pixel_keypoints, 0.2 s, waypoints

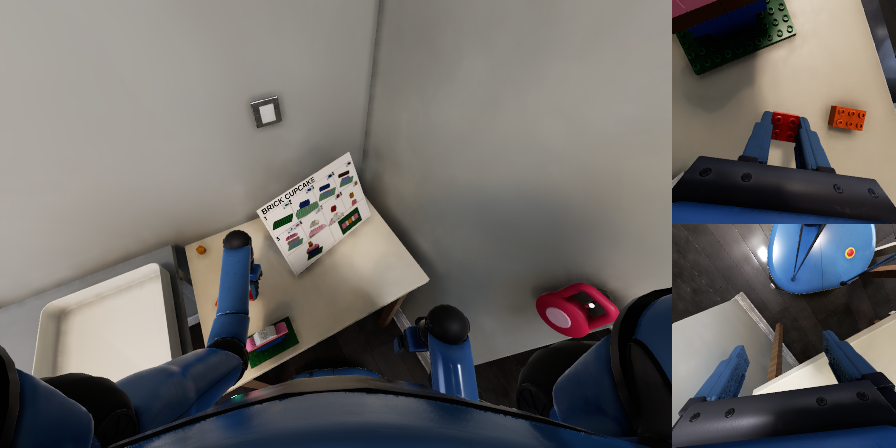R 213 323 673, 0 58 82, -100 5 -3, 94. L -294 237 868, -4 82 57, -100 -8 5, 31. Base. Camera 904, 0 -58 -82

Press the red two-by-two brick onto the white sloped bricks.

R593666499600679499558683499 L412566469412601476417605473 B500500500
